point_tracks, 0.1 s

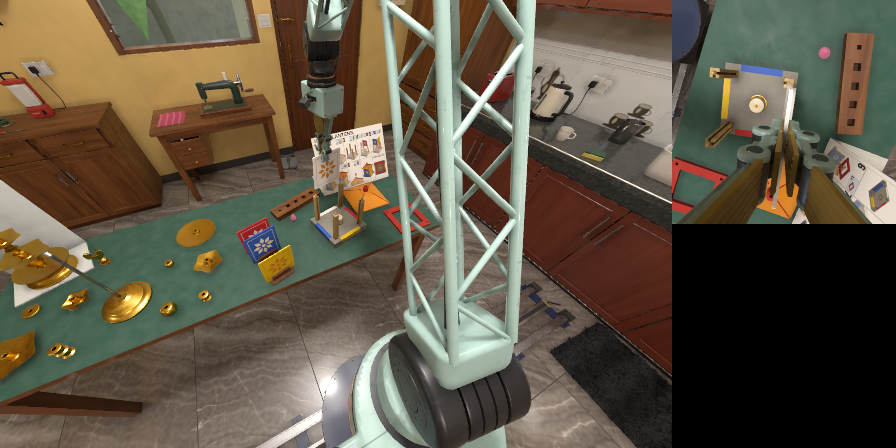R -46 -261 850, -1 67 74, -62 -59 52, 3. Camera 1585, 0 -66 -75
0: (322.1, 122.5, 0.761)
1: (324.8, 155.6, 0.844)
2: (321.2, 153.0, 0.856)

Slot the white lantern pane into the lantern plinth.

0: (323.0, 126.6, 0.776)
1: (325.8, 158.3, 0.861)
2: (322.7, 156.0, 0.871)
